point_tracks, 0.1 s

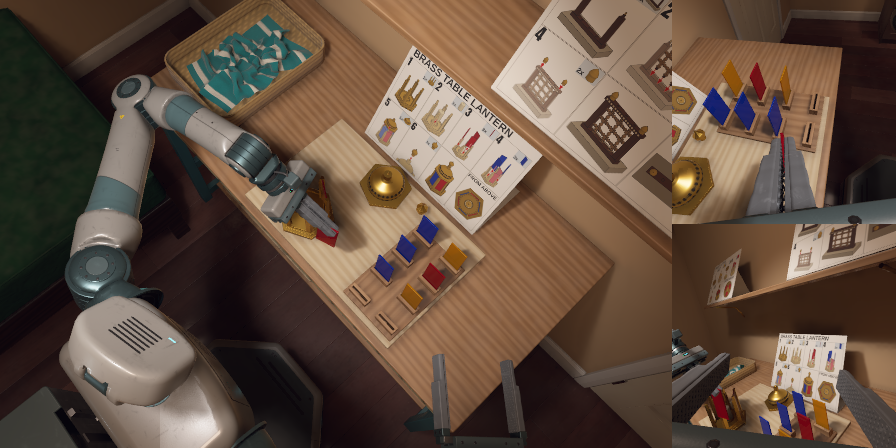R 238 244 945, 0 -90 43, 93 16 33, 128. L -13 11 1206, 60 56 57, -46 83 -32, 3. Base. Camera 2166, 0 -37 -93
0: (480.8, 438.2, 0.894)
1: (435.5, 360.8, 0.921)
2: (508.0, 366.9, 0.970)
10: (294.2, 196.4, 1.137)
11: (326.9, 232.4, 1.202)
12: (331.7, 223.8, 1.210)
base: (0.000, 0.000, 0.000)

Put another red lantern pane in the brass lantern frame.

0: (480.7, 438.2, 0.893)
1: (435.4, 360.7, 0.921)
2: (507.9, 366.9, 0.970)
10: (274.2, 174.2, 1.131)
11: (309.3, 208.4, 1.201)
12: (312.8, 200.7, 1.208)
